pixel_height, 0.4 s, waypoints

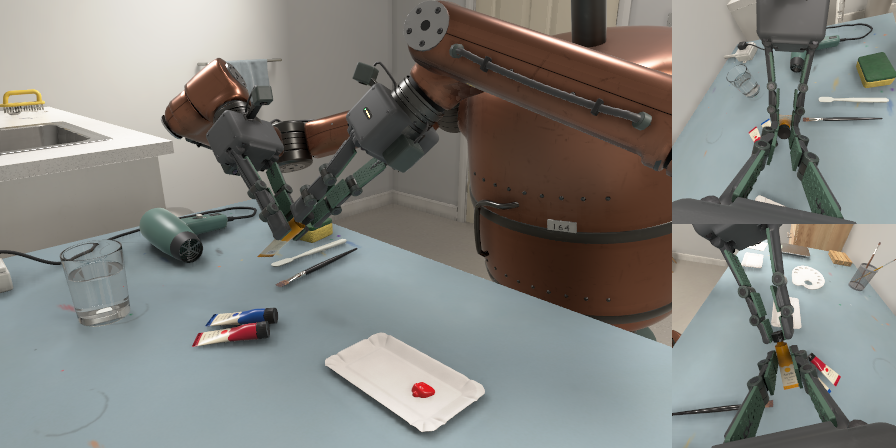R -78 229 674, 42 65 -64, -60 -33 -73, 24. L -39 202 652, -68 70 21, 66 47 59, 20. Camera 348, -1 33 95, 100 4 0

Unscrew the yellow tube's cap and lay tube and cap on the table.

R273248101518478528499 L347228119490500465494
